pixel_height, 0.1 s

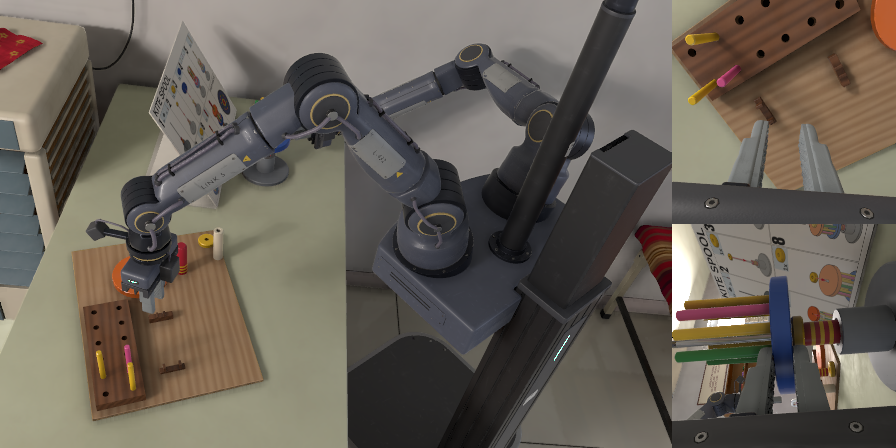R 18 991 1353, -87 0 -49, 0 100 0, 14. L -190 932 746, 0 100 0, 27 0 96, 24. Base. Camera 1100, 10 69 72, 99 -14 0

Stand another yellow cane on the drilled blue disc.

R287132110500500500486 L138326151500503500500 B500500500
